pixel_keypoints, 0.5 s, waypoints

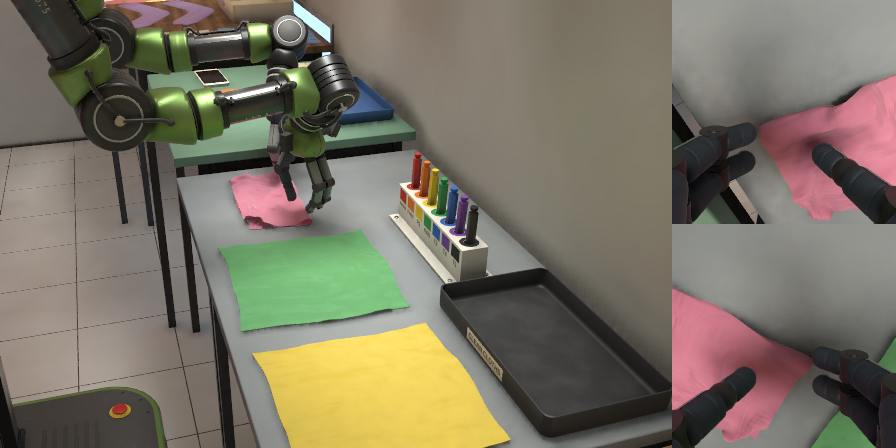R -59 -47 1380, 0 89 46, 73 32 -60, 40, tips 0 -29 146, 12 28 147, -12 28 147. L -108 -132 1547, 0 89 46, -23 44 -87, 40, tips 0 29 145, 12 -28 146, -12 -28 147. Base. Camera 634, 0 -89 -46

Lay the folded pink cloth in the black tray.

R464389507453472508477490506t500500500i500500500m500500500 L445335510442429507451410510t500500500i500500500m500500500 B500500500
